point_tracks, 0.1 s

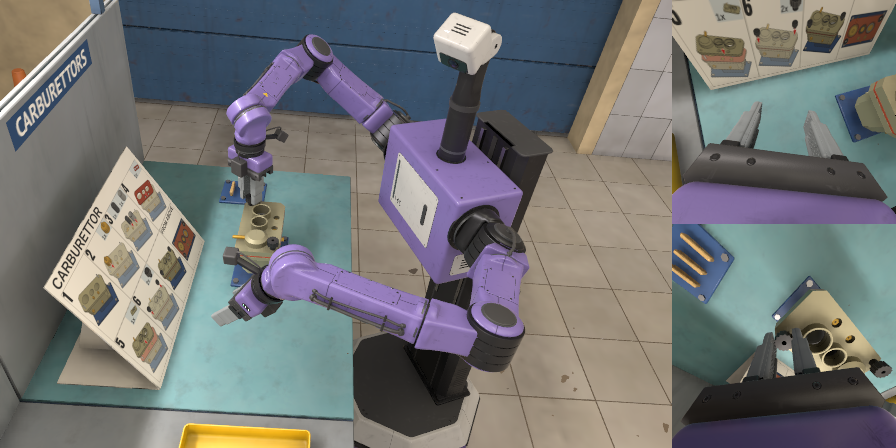R -200 -68 1292, -8 77 63, 80 43 -42, 24. L -204 159 1063, -64 37 67, 44 -54 72, 60. Base. Camera 929, 8 -77 -64
0: (249.1, 150.6, 1.216)
1: (243.3, 190.3, 1.302)
2: (257.2, 197.9, 1.283)
10: (264.0, 287.0, 0.982)
11: (241.5, 292.2, 1.092)
12: (217.6, 319.1, 1.034)
base: (0.000, 0.000, 0.000)

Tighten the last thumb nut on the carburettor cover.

0: (249.1, 150.2, 1.216)
1: (245.0, 190.8, 1.299)
2: (255.1, 196.7, 1.284)
10: (264.1, 287.0, 0.982)
11: (241.5, 292.2, 1.092)
12: (217.7, 319.1, 1.034)
